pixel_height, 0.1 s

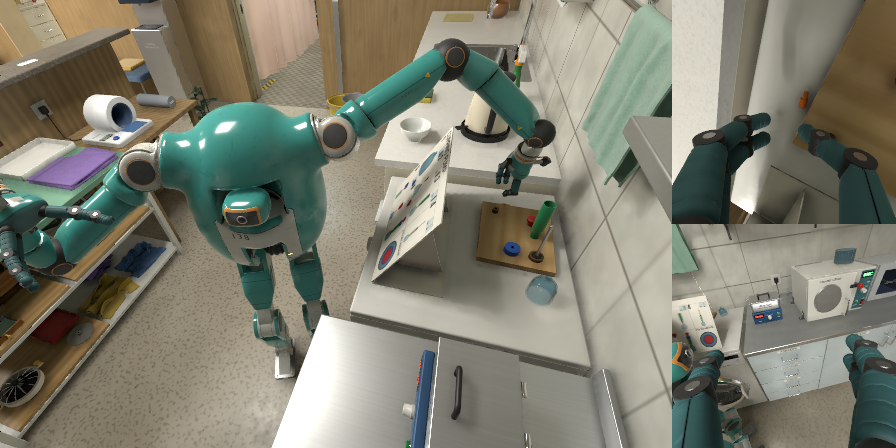R -492 405 389, 83 37 -41, -47 6 -88, 126, tips 0 -75 146, 12 74 147, -12 74 147. L 484 698 848, -1 95 30, -4 30 -95, 29, tips 0 24 146, 12 -22 147, -12 -22 147. Base. Camera 777, -5 70 72, 100 7 0

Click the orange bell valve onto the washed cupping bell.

R067247372 L504188068490461493501t500500500i500499500m500500500 B500500500
